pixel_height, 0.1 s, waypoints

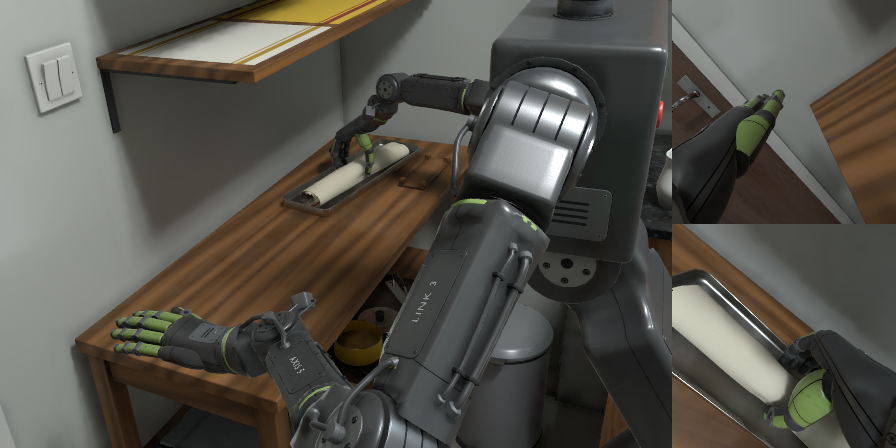R 9 645 1513, 2 100 0, -89 2 45, 58, tips 15 10 124, 21 83 125, 4 84 125, -13 84 122, -28 86 109. L -247 624 767, -44 86 26, 78 50 -36, 30, tips 55 -104 74, 27 -143 97, 4 -153 102, -18 -145 98, -40 -123 85. Base. Camera 680, -2 46 89, 100 5 0

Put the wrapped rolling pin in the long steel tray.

R354155065500500500514t500488500i500512500m500512500r500512500l500508499 L181370056500500500499t500500500i500500500m500500500r500500501l500500500 B500500500
